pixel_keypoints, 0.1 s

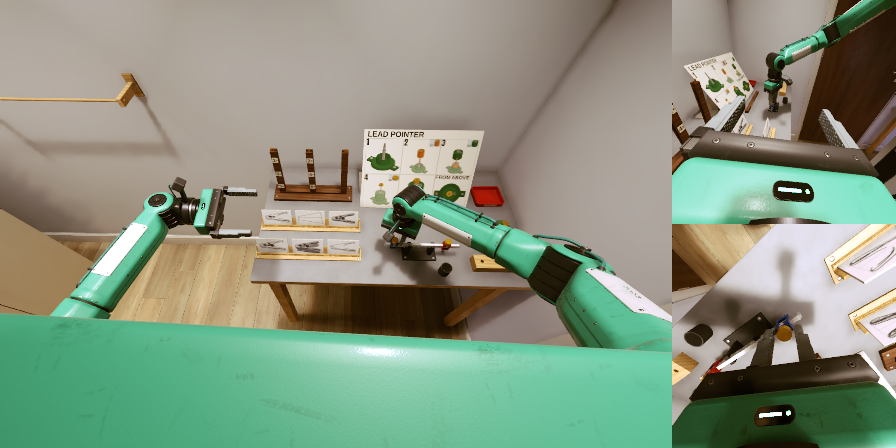R 200 51 933, 0 54 84, -89 -38 24, 31. L -220 -30 712, 100 1 7, 3 87 -49, 110. Base. Camera 912, 0 -54 -84

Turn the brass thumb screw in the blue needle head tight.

R565492500565523504550520496 L365480500410515500416450500 B500500500
